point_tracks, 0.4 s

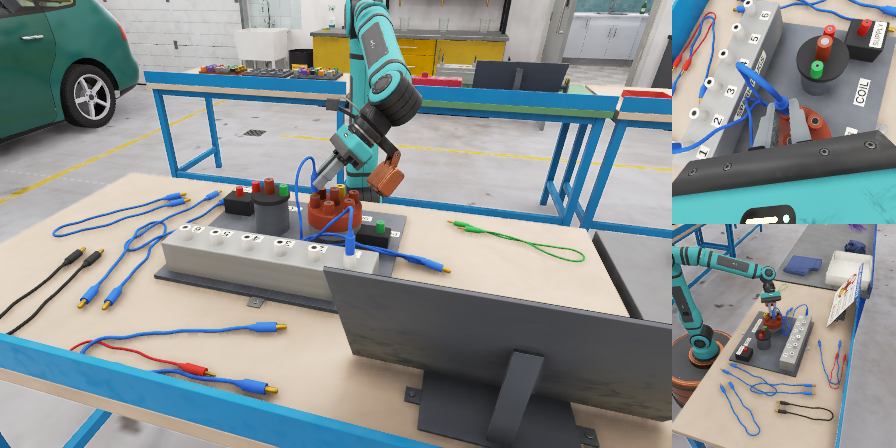R -36 -91 837, -68 70 20, -24 -48 85, 14. Base. Camera 485, 0 -87 -50
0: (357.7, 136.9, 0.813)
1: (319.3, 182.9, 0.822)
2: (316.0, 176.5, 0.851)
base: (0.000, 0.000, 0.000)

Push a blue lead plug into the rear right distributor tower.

0: (356.3, 144.4, 0.819)
1: (318.4, 189.2, 0.837)
2: (316.5, 185.2, 0.854)
